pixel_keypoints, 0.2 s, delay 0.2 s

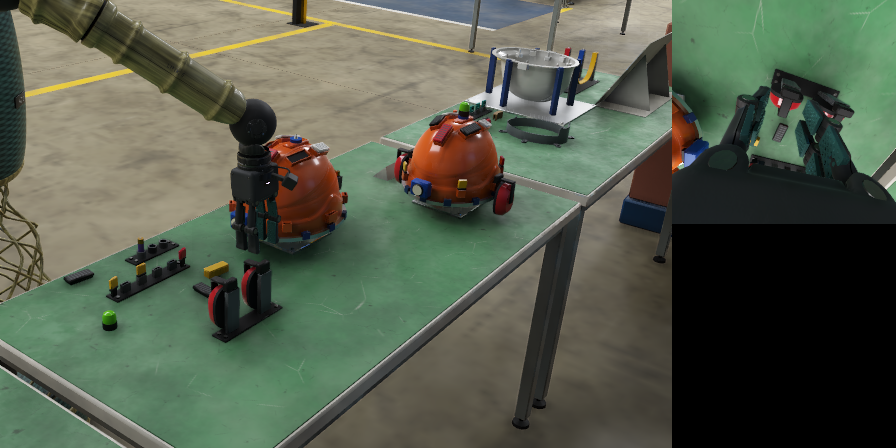R -152 26 1585, 0 92 40, -56 33 -76, 45. Base. Camera 875, 5 -90 -43

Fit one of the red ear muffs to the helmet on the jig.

R417436497431514497408531497
